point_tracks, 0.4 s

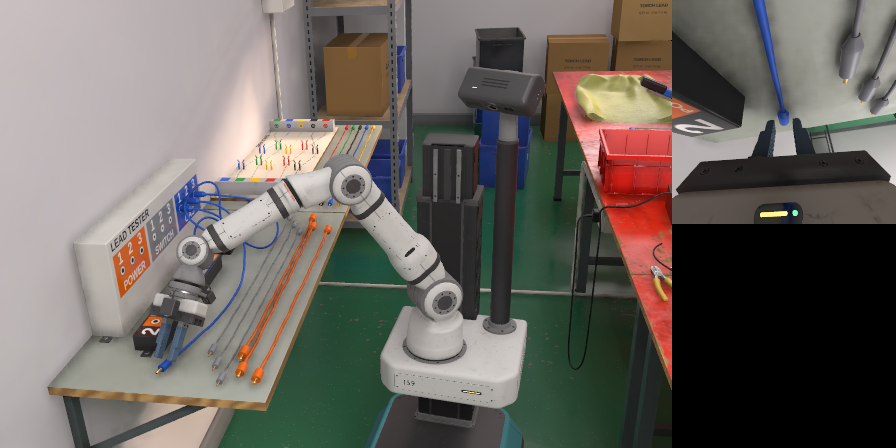R -360 276 1561, -24 95 -21, 90 13 -41, 25. Base. Camera 897, -5 -91 -41
0: (181.1, 298.2, 1.587)
1: (156.7, 351.0, 1.570)
2: (173.7, 355.3, 1.552)
base: (0.000, 0.000, 0.000)

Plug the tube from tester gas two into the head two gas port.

0: (181.7, 305.9, 1.592)
1: (157.3, 358.6, 1.575)
2: (174.3, 363.0, 1.557)
